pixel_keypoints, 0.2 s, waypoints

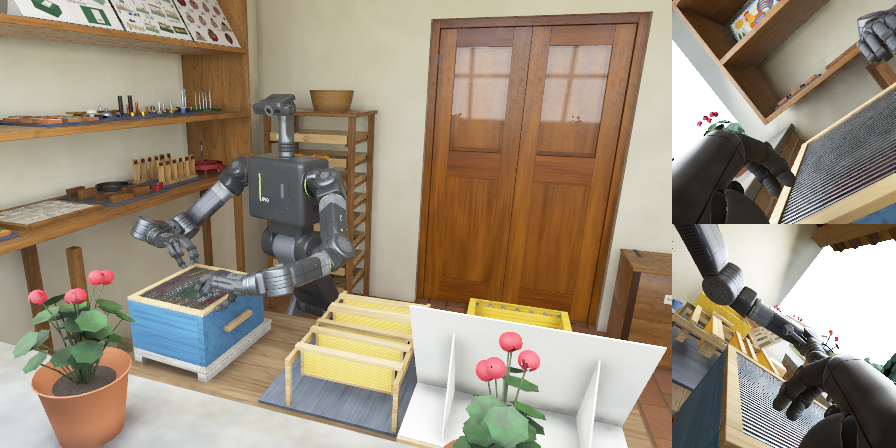R -479 129 1574, 52 85 -11, 65 -48 -59, 43, tips 15 17 124, 24 75 125, 6 75 125, -10 40 66, -22 39 59. L -341 207 1306, -62 70 35, 75 66 0, 43, tips 15 -17 124, 24 -75 125, 6 -76 125, -10 -40 66, -22 -39 59. Base. Camera 785, 1 -96 -27

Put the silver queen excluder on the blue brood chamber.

R336509502349560500357550503t499502500i500501500m500500500r500500499l500500500 L399568496382621497367601497t501499500i500500500m500500500r500500500l500500500 B500500500
